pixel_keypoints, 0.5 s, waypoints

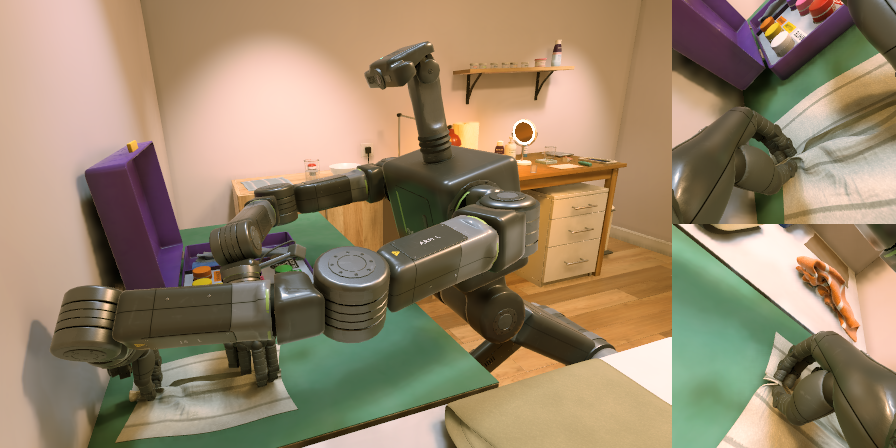R -115 244 649, 5 96 29, 30 26 -92, 2, tips 16 38 120, 22 55 121, 5 54 120, -10 40 63, -21 39 57. L -291 259 622, 3 93 36, 31 33 -89, 0, tips 17 -39 123, 24 -54 125, 7 -55 125, -10 -43 56, -22 -42 51. Base. Camera 440, -4 -95 -31

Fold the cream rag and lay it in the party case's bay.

R421624502428718496430727503t501512497i499488499m500488499r500501495l500501496 L298652500313754503315744496t500481492i498510496m499509496r500500500l500500500
